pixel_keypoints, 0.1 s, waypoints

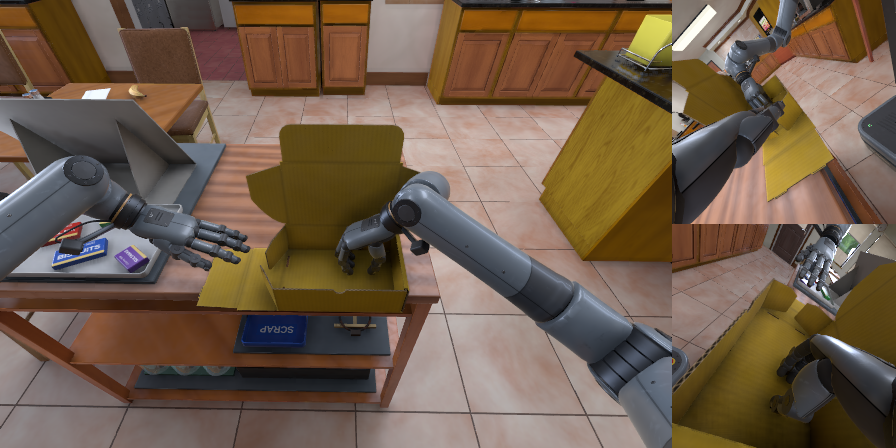R 53 94 653, 3 75 67, -98 -10 15, 28, tips 16 24 124, 26 69 124, 6 68 124, -15 70 121. L -277 79 603, 15 69 71, -99 10 10, 27, tips 59 -103 74, 33 -140 99, 6 -152 102, -22 -142 100. Base. Head 0 45. Camera 1397, 0 -71 -71

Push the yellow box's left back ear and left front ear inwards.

R525506512536570507511565510t500500500i500505501m500507503r500500500 L329494507349558505374555504t499499500i500498498m500500500r500498498 B500500500
